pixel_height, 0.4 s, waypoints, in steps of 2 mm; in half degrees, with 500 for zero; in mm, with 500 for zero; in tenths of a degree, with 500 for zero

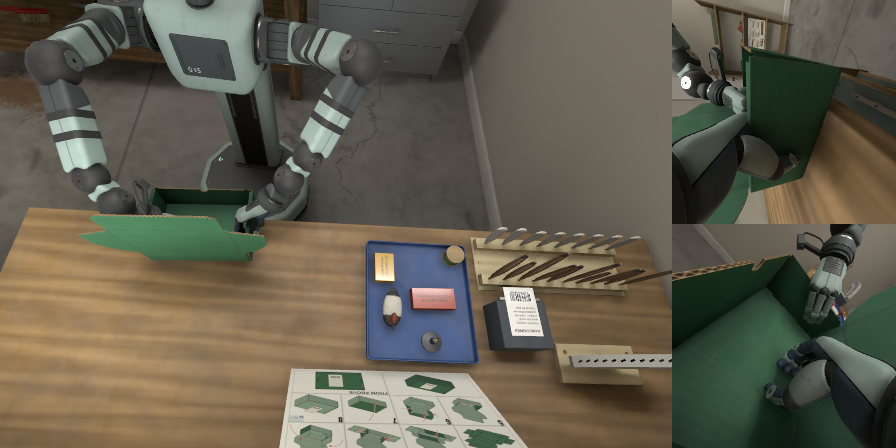R -320 853 336, 1 100 0, 99 -1 -12, 27, tips 14 22 103, 17 61 104, 4 63 104, -10 66 102. L -163 836 335, -4 84 -54, 100 5 0, 4, tips 14 -30 103, 14 -46 103, 3 -47 103, -10 -48 101. Base. Camera 1687, 7 91 41, 100 -7 0

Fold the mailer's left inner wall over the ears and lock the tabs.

R191237408502500501511t499491502i500504501m500501501r500500500 L249236424498500499496t502464478i502518492m501511495r500505498 B500500500
